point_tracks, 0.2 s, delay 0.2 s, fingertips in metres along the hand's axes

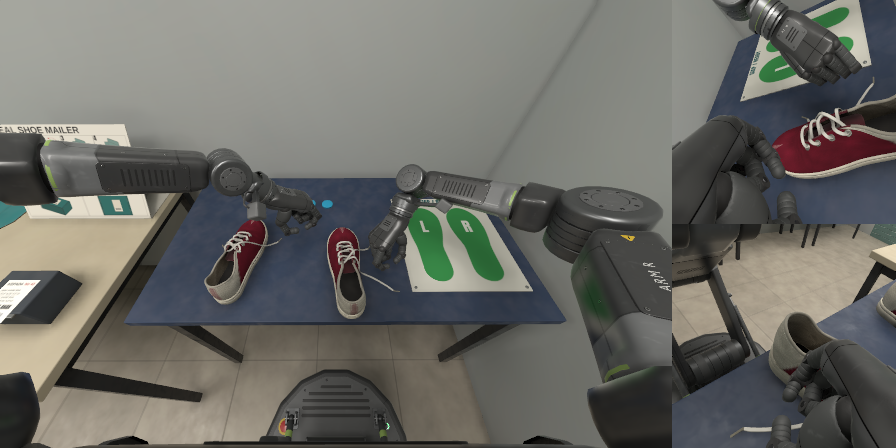R 145 110 586, 20 86 47, -86 38 -33, 5, tips 17 33 106, 18 62 108, 6 43 74, -10 40 66, -21 39 59. L -84 18 560, 4 71 70, -89 35 -30, 5, tips 18 -32 106, 18 -61 108, 7 -44 74, -10 -40 66, -21 -39 60. Base. Head 0 46. Camera 602, 0 -66 -76
0: (386.2, 226.0, 0.530)
1: (394.2, 263.0, 0.590)
2: (386.7, 267.3, 0.582)
3 thumb: (0.017, 0.033, 0.106)
4 index: (0.018, 0.062, 0.108)
5 middle: (0.006, 0.043, 0.074)
6 ring: (-0.010, 0.040, 0.066)
7 little: (-0.021, 0.039, 0.059)
10: (292.9, 191.3, 0.476)
11: (296.5, 232.0, 0.556)
12: (305.9, 228.4, 0.564)
13 thumb: (0.018, -0.032, 0.106)
14 index: (0.018, -0.061, 0.108)
15 middle: (0.007, -0.044, 0.074)
16 ring: (-0.010, -0.040, 0.066)
17 little: (-0.021, -0.039, 0.060)
base: (0.000, 0.000, 0.000)
head: (-0.001, 0.800)

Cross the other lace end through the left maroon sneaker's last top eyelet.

0: (380.7, 246.2, 0.572)
1: (389.1, 278.8, 0.632)
2: (382.2, 283.1, 0.623)
3 thumb: (0.017, 0.033, 0.107)
4 index: (0.018, 0.061, 0.108)
6 ring: (-0.010, 0.040, 0.065)
7 little: (-0.021, 0.040, 0.059)
10: (292.9, 191.3, 0.476)
11: (296.5, 232.0, 0.556)
12: (306.0, 228.3, 0.564)
14 index: (0.018, -0.062, 0.108)
